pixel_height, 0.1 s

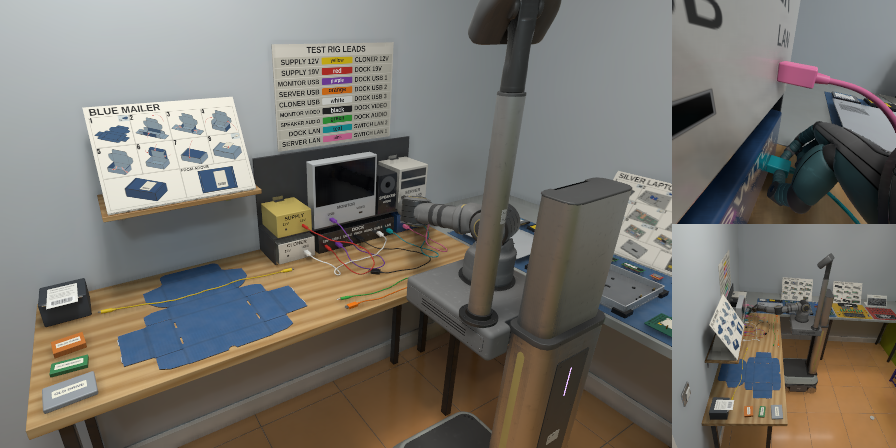R 349 735 1681, -23 82 53, 91 0 40, 5, tips 13 26 91, 15 48 93, 6 38 53. Base. Camera 753, 0 40 92, 100 1 0

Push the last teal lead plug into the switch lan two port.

R418223020501500500495t506524486i505479483m500501499 B500500500
